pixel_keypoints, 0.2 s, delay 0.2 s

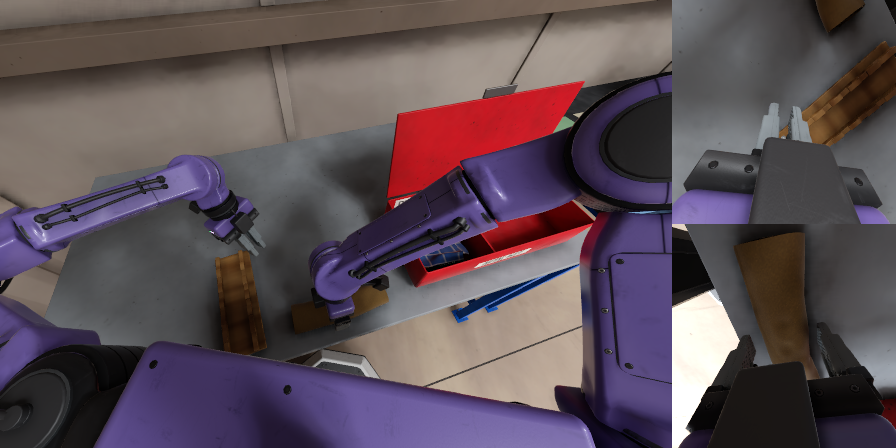R -1 190 556, 0 56 83, -28 -80 54, 82. L -195 55 581, 29 68 68, -52 70 -48, 16. Base. Head 9 56. Camera 601, 0 -56 -83

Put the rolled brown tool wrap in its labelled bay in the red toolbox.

R498598527 L390480500 B500500500 E500499
